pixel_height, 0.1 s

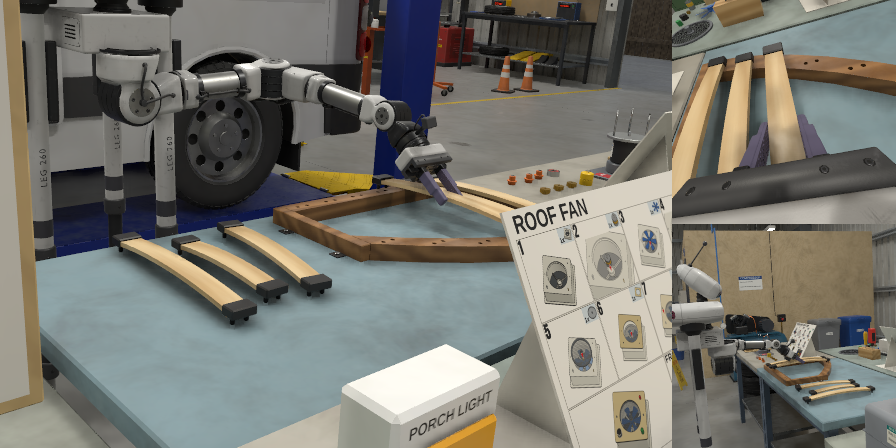R 257 411 1489, 53 60 -60, -75 0 -66, 38. Base. Camera 479, 2 31 95, 100 -6 0

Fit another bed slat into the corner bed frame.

R447200060500500500490
